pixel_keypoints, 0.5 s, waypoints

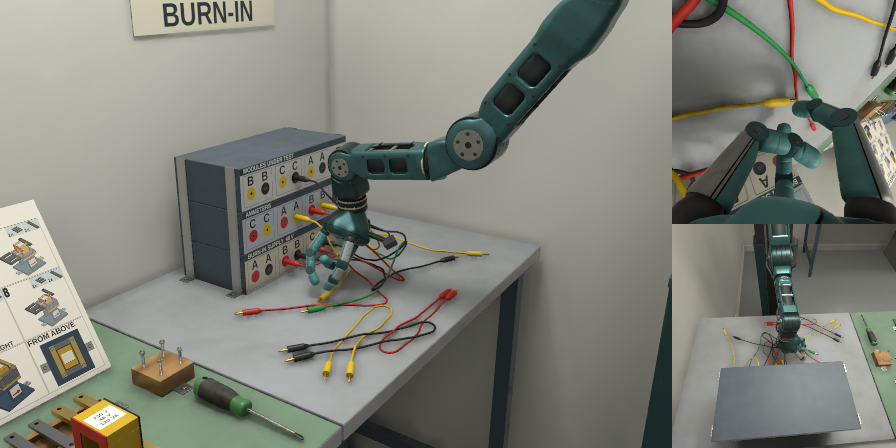R -20 115 1334, -38 92 -8, -59 -31 -75, 29, tips 0 29 106, 17 10 152, -17 10 152. Base. Camera 1441, -1 -94 -34

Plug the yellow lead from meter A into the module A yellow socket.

R515508507500596508483586506t500500500i500500499m500500500 B500500500
